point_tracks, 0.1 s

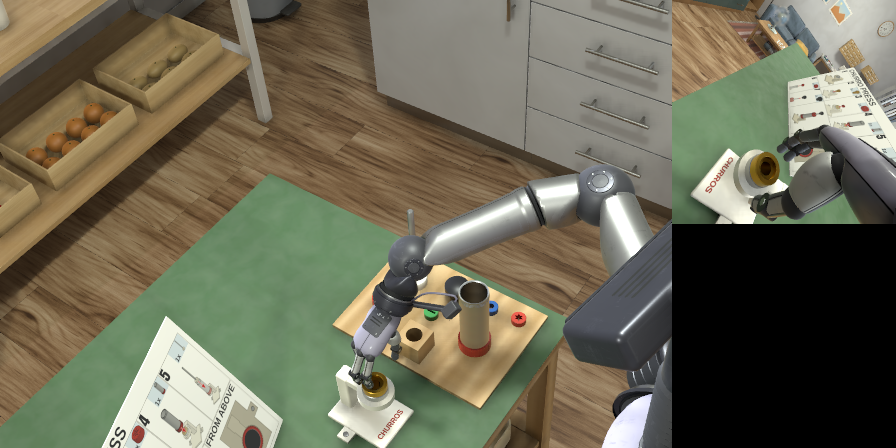R 71 229 1500, 10 66 74, -72 56 -40, 53, tips 13 6 105, 20 71 105, 5 71 106, -8 35 50. Base. Camera 1401, -12 -67 -73
0: (373.7, 322.6, 1.411)
1: (395.0, 352.4, 1.515)
2: (363.0, 381.0, 1.485)
3: (0.013, 0.006, 0.105)
4: (0.020, 0.071, 0.105)
5: (0.005, 0.071, 0.106)
6: (-0.008, 0.035, 0.050)
base: (0.000, 0.000, 0.000)

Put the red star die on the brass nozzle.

0: (403.5, 294.1, 1.415)
1: (423.5, 325.8, 1.518)
2: (390.8, 353.8, 1.489)
3: (0.013, 0.005, 0.105)
4: (0.020, 0.072, 0.105)
5: (0.005, 0.073, 0.106)
6: (-0.008, 0.034, 0.054)
